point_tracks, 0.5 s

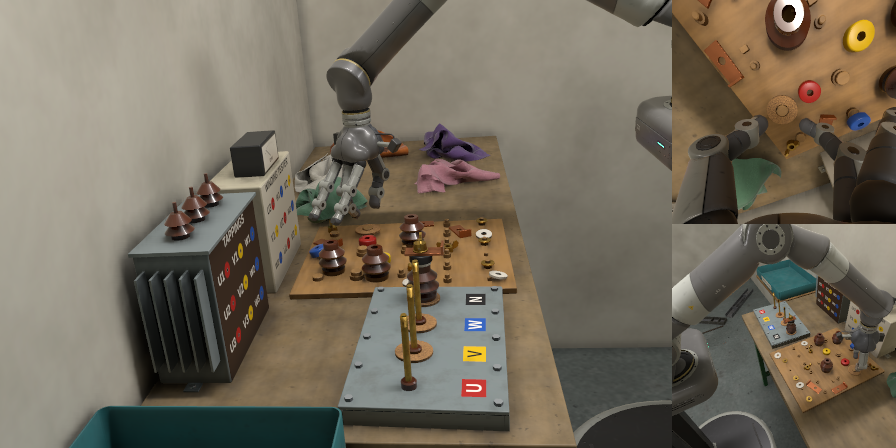R 61 -43 1485, 10 93 35, -66 33 -68, 42, tips 0 -34 176, 30 125 157, 0 32 178, -30 125 157. Camera 573, -10 -93 -35
0: (358.5, 148.9, 1.443)
1: (372.5, 198.5, 1.506)
2: (354.3, 207.4, 1.464)
3: (0.000, -0.034, 0.176)
4: (0.030, 0.125, 0.157)
5: (0.000, 0.032, 0.178)
6: (-0.030, 0.125, 0.157)

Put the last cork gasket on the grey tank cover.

0: (360.1, 164.6, 1.454)
1: (374.0, 213.2, 1.518)
2: (355.8, 222.5, 1.475)
4: (0.030, 0.125, 0.156)
6: (-0.030, 0.124, 0.156)
